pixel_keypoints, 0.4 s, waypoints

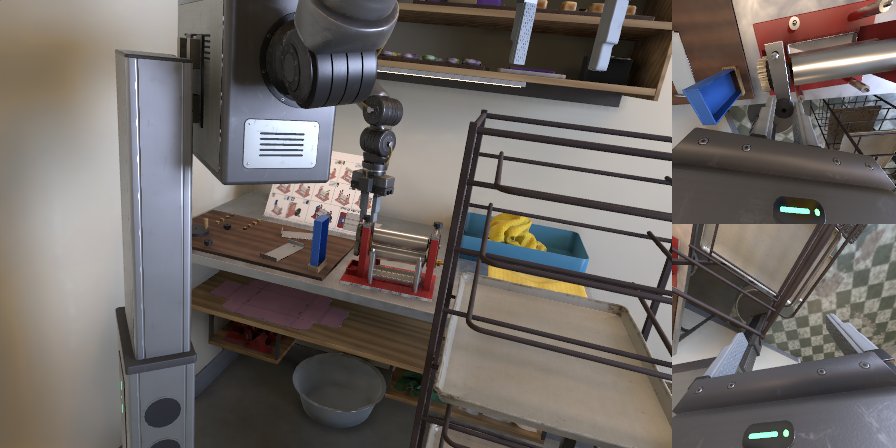R 268 -204 603, -10 94 32, 45 33 -83, 110. L 90 -22 1369, -10 94 32, 79 27 -55, 24. Base. Camera 1423, 10 -94 -32

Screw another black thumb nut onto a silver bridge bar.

R742112501 L536425500532490502532487499 B500500500
